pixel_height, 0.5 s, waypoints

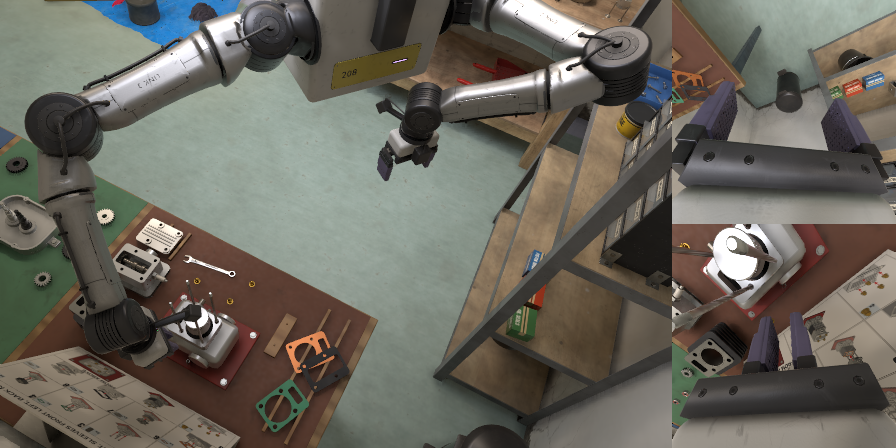R -221 974 324, 25 96 16, 54 0 -84, 17. L 250 845 709, 0 100 0, 90 0 44, 94. Base. Camera 1164, 10 84 54, 99 -12 0

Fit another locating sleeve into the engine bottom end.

R173363061499507501500 L403164319 B500500500
